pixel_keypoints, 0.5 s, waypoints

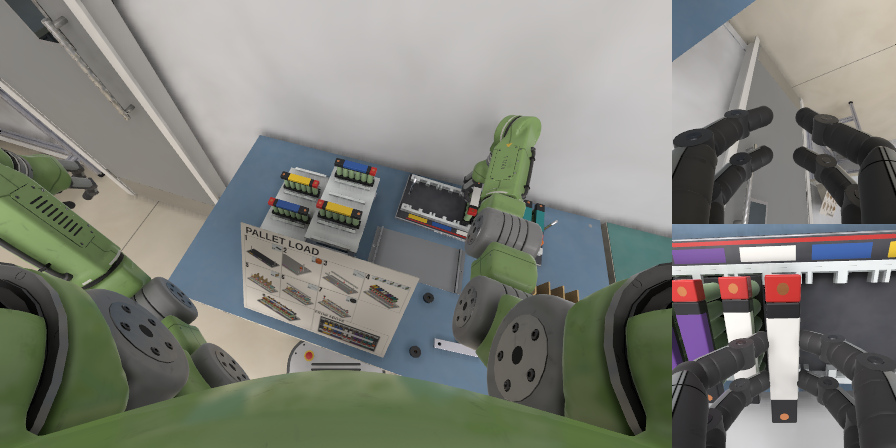R 442 -88 850, 7 49 87, -93 -29 24, 18, tips 18 -17 146, 18 17 146, -18 16 146, -18 -17 146. L -519 -62 527, -32 7 94, -76 57 -30, 17, tips 18 16 146, 18 -17 147, -18 -17 146, -18 16 146. Base. Head 0 62. Camera 820, 0 -47 -88

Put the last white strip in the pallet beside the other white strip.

R653419502641458504634456499t500519491i500473487m500472486r500526488 L189431500224460498247443502t500500500i500500500m500500500r500500500 B500500500 E501500
